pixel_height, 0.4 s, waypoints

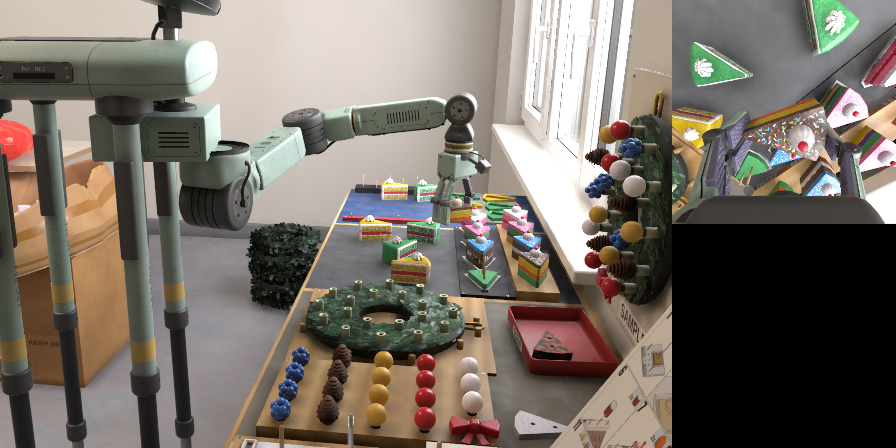R 280 439 1557, 0 100 1, 75 0 67, 83. Base. Camera 553, 0 29 96, 100 -1 0

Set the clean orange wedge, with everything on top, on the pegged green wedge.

R477229114500444499494
